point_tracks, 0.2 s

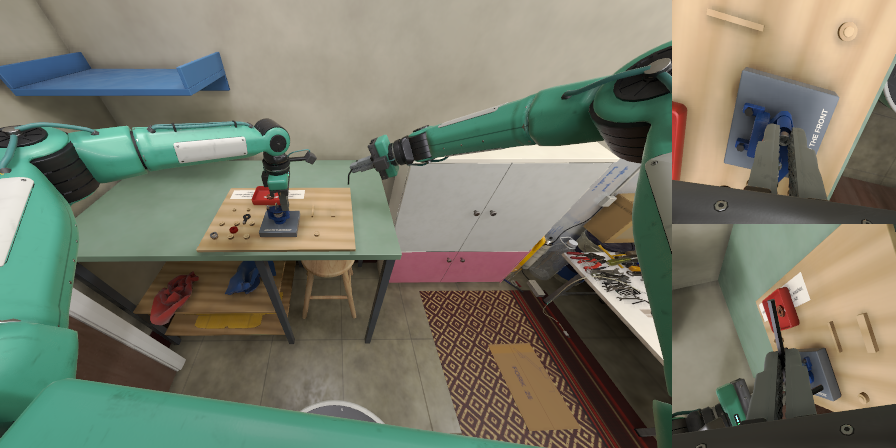R 59 -175 694, -82 15 56, 47 74 49, 4. L -154 -58 681, 0 72 70, 10 69 -71, 9. Camera 536, 0 -72 -70
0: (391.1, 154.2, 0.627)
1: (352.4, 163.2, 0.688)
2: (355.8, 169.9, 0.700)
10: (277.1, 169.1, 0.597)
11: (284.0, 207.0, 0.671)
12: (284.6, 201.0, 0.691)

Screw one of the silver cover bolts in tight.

0: (391.2, 154.2, 0.627)
1: (352.8, 163.7, 0.690)
2: (355.6, 169.3, 0.699)
10: (277.1, 169.0, 0.598)
11: (281.8, 206.4, 0.673)
12: (286.7, 201.5, 0.690)
